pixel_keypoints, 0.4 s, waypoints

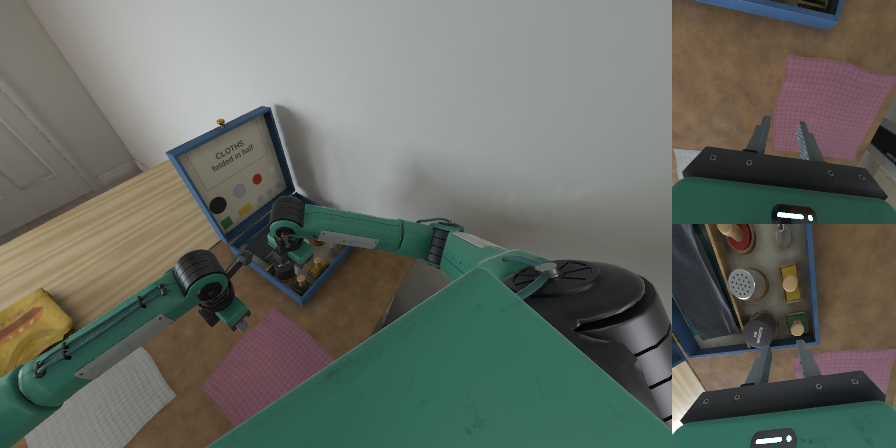R -121 113 716, -9 60 79, 79 52 -31, 37. L -236 228 614, 1 66 75, 80 45 -40, 39. Base. Head -31 49. Camera 1518, 0 -66 -75

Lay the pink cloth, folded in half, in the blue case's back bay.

R452624392450643406466663397 L375747363404777381387747386 B500500500
